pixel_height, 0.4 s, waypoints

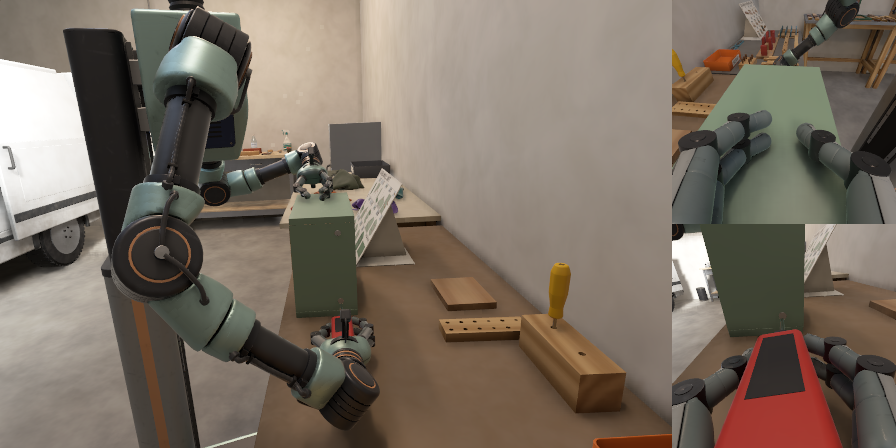R -2 403 709, -1 12 99, 100 0 1, 36, tips 0 -28 144, 12 23 146, -12 26 146. L -67 188 1053, 9 36 -93, -100 4 -8, 22, tips 0 20 146, 12 -19 147, -12 -19 147. Base. Camera 458, -1 25 97, 100 4 0

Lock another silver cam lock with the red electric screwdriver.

R344326055500500500485t500532486i500474490m500476492 L314198257502500505504t500500500i500500501m500491504
